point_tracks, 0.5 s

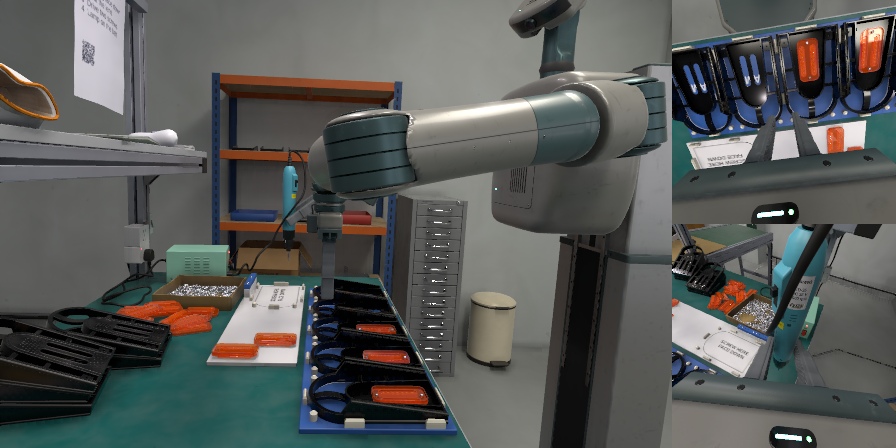R -134 -13 1198, -78 58 -23, -37 -13 92, 36. L -19 138 876, -3 99 13, 5 13 -99, 31. Base. Camera 328, 4 -99 -13
0: (321.2, 194.6, 1.226)
1: (290.9, 219.8, 1.172)
2: (285.6, 217.4, 1.224)
10: (327.8, 232.2, 0.860)
11: (326.4, 292.6, 0.851)
12: (325.8, 285.6, 0.901)
base: (0.000, 0.000, 0.000)

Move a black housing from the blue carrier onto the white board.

0: (321.5, 194.3, 1.226)
1: (290.6, 219.0, 1.177)
2: (286.3, 217.1, 1.219)
10: (327.3, 245.5, 0.922)
11: (325.7, 302.0, 0.913)
12: (325.3, 294.8, 0.963)
